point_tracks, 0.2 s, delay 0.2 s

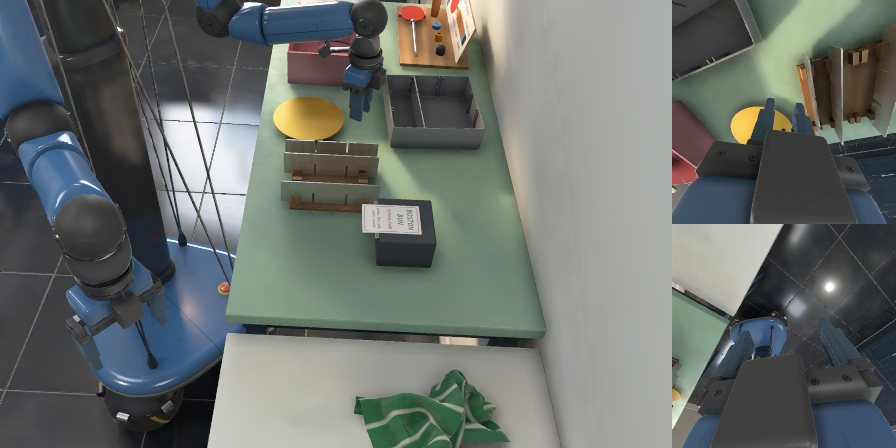R -292 156 894, -5 68 73, -70 50 -52, 94. L 53 -253 1423, -5 68 73, -48 63 -62, 28. Base. Camera 980, 5 -68 -73
0: (107.4, 281.6, 0.807)
1: (159.7, 311.4, 0.924)
2: (88.8, 359.6, 0.865)
10: (363.4, 62.5, 1.336)
11: (354.1, 114.8, 1.409)
12: (363.8, 103.7, 1.438)
base: (0.000, 0.000, 0.000)

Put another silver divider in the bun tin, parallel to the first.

0: (107.4, 281.6, 0.807)
1: (159.7, 311.3, 0.924)
2: (88.9, 359.5, 0.865)
10: (332.0, 73.0, 1.306)
11: (328.3, 127.1, 1.377)
12: (330.0, 113.6, 1.409)
